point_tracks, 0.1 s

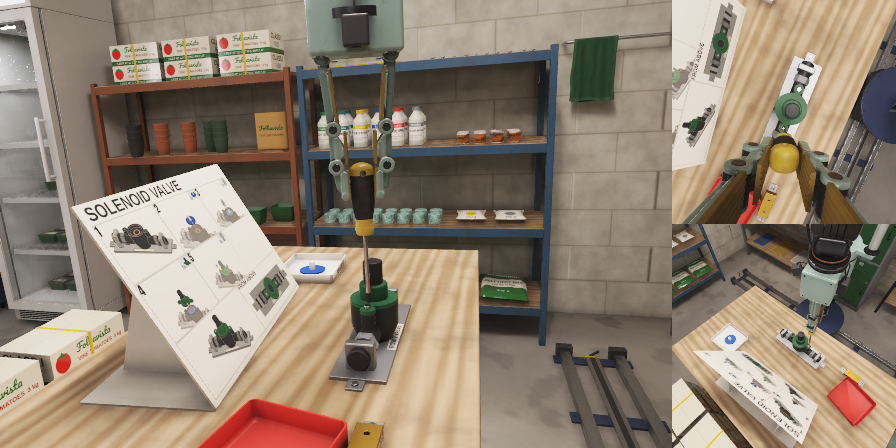R 36 -60 675, 6 97 23, 100 -5 -4, 31. Camera 362, -6 -97 -23
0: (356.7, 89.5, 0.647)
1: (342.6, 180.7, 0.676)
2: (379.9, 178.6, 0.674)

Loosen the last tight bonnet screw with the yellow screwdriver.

0: (356.1, 89.3, 0.648)
1: (346.2, 179.5, 0.683)
2: (375.5, 179.3, 0.668)
